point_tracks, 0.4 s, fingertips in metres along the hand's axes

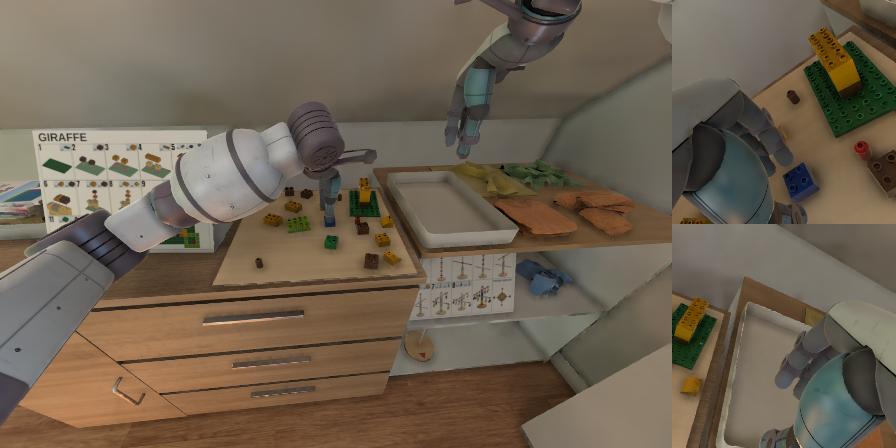R 230 -153 414, 0 81 59, 21 -58 79, 44, tips 21 26 154, 30 90 155, 5 90 154. L -19 -41 611, 0 81 59, 5 59 -81, 40, tips 21 -28 153, 30 -88 154, 6 -88 154. Base. Camera 1254, 0 -80 -59
0: (484.9, 60.0, 0.343)
1: (463.6, 145.6, 0.389)
2: (455.5, 135.7, 0.439)
3 thumb: (0.021, 0.026, 0.154)
4 index: (0.030, 0.090, 0.155)
5 middle: (0.005, 0.090, 0.154)
10: (327.3, 165.9, 0.540)
11: (328.5, 214.1, 0.587)
12: (328.0, 202.3, 0.636)
13 thumb: (0.021, -0.028, 0.153)
14 index: (0.030, -0.088, 0.154)
15 middle: (0.006, -0.088, 0.154)
base: (0.000, 0.000, 0.000)

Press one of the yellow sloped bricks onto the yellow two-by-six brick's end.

0: (484.9, 60.2, 0.343)
1: (463.5, 145.7, 0.389)
2: (455.4, 135.8, 0.439)
4 index: (0.030, 0.090, 0.154)
10: (367.2, 164.7, 0.546)
11: (365.2, 212.5, 0.593)
12: (361.3, 201.1, 0.641)
13 thumb: (0.022, -0.028, 0.153)
14 index: (0.030, -0.089, 0.154)
